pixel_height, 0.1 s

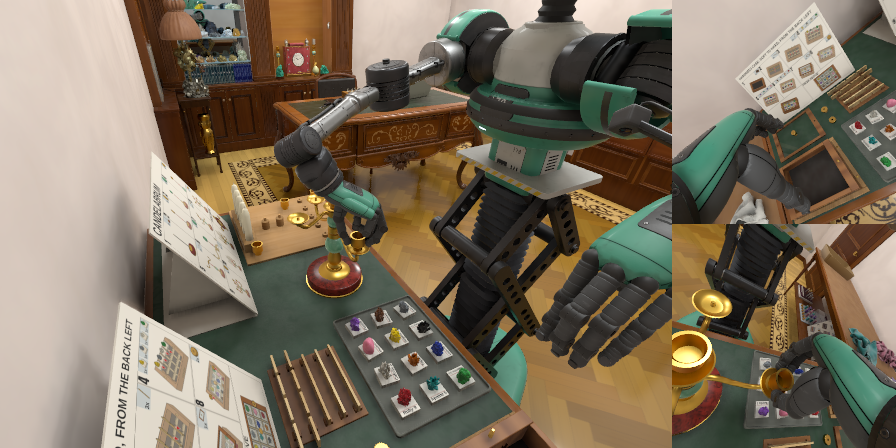R 44 382 553, 1 100 0, 100 -1 6, 26, tips 14 27 124, 24 69 126, 5 68 125, -10 43 56, -22 42 51. L 263 264 242, 1 100 -1, 91 0 40, 96, tips 15 12 123, 21 -106 124, 4 -106 125, -13 -107 122, -28 -104 102. Base. Camera 579, 0 53 85, 100 0 0

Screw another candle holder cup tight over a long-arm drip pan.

R357237197501510501497t502501500i500497500m501498500r500498510l501497508 L592315315 B500500500
